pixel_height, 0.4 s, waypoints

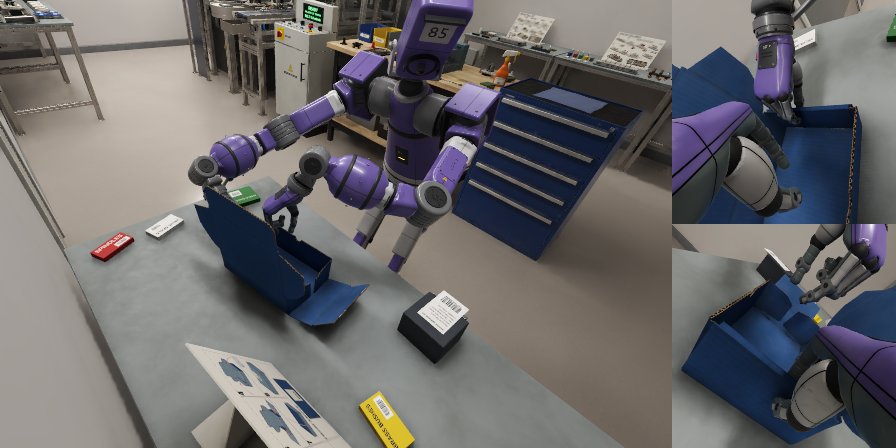R -212 682 718, 9 97 -23, 78 -21 -59, 0, tips 16 41 122, 16 60 124, 7 45 62, -10 43 56. L -86 602 692, 15 99 -8, 99 -14 7, 13, tips 15 -26 124, 15 -65 125, 6 -43 74, -10 -40 66. Base. Camera 739, 6 63 77, 100 -10 0

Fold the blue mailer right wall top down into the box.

R240241054500500500500t503509497i501490497m500500500r500500501 L272221134495534497497t500497500i500500500m500499500r500500500 B500500500
